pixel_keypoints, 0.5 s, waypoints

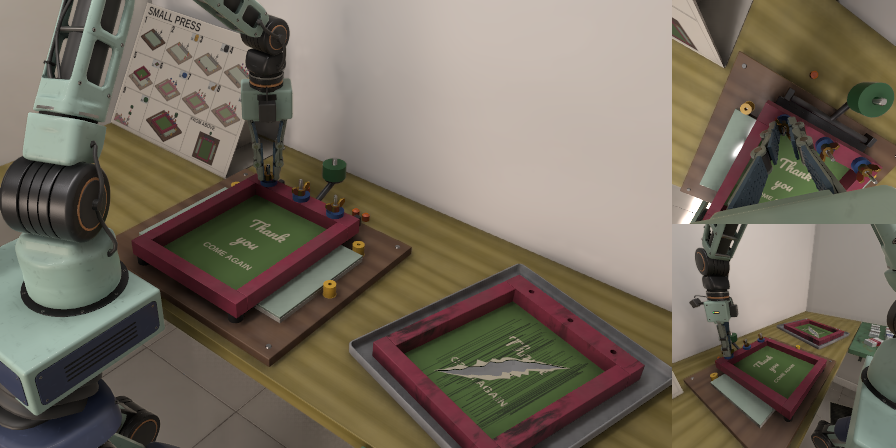R -136 -111 1435, -3 82 56, 99 -4 11, 17. Base. Camera 1621, 3 -83 -56

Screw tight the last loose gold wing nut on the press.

R430335500425414505438419495 B500500500
